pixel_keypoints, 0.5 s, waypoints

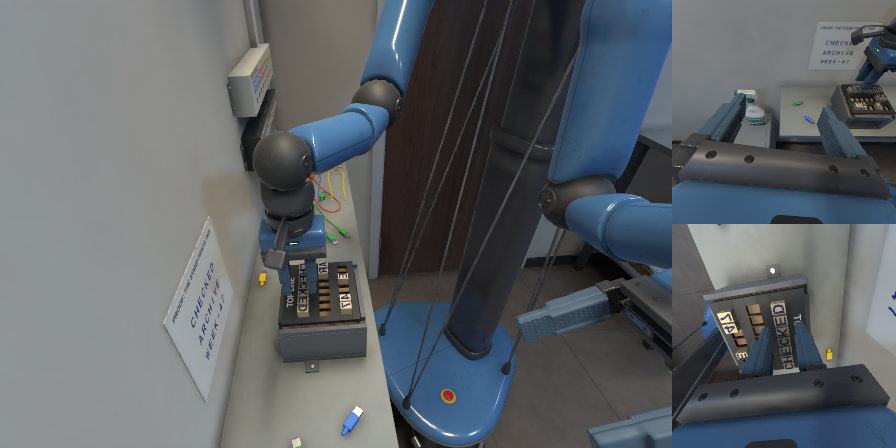R -61 100 565, 3 81 59, -100 8 -5, 30. L 182 119 267, -89 40 22, 2 -46 89, 94. Base. Camera 552, -3 -80 -59

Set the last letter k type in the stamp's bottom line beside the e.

R453414786471485762448493749 L881645503691644502778832503 B500500500
